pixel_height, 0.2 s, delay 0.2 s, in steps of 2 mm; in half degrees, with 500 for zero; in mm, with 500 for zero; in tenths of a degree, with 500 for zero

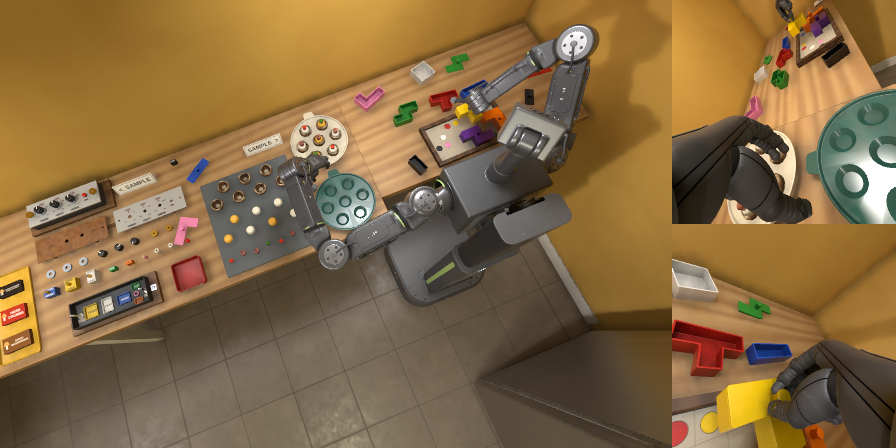R 455 1232 825, 5 100 3, 41 -5 91, 6, tips 12 30 105, 18 48 105, 3 50 104, -7 27 56, -16 28 53. L -116 1202 543, 0 100 0, -63 0 -78, 53, tips 13 -7 105, 18 -73 106, 3 -73 105, -7 -28 56, -16 -28 52. Base. Camera 2175, -5 96 28, 100 5 0

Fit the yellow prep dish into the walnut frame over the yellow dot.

R467110453496498507494t500508498i500496499m501495498r500500500l501500500 L319172486500500500501t500500500m500500500r500501501l501500501 B500500500
